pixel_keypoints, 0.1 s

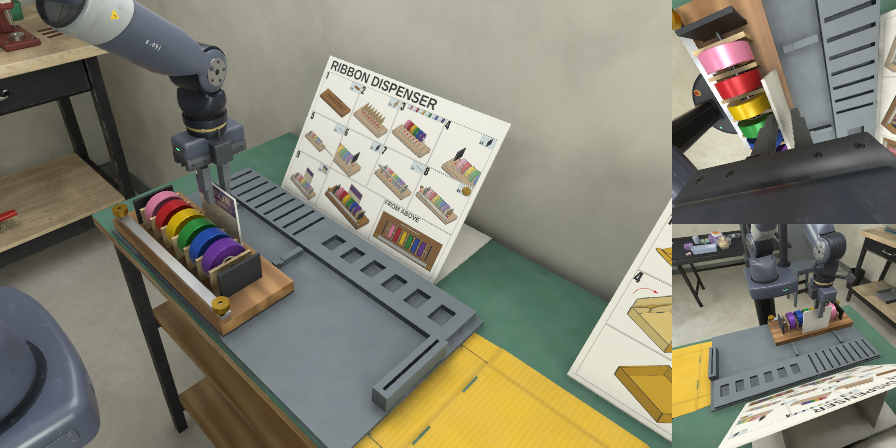R -209 -56 892, -1 79 61, 73 -41 55, 22. Base. Camera 637, 1 -79 -61

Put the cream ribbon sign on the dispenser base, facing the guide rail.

R370350492 B500500500
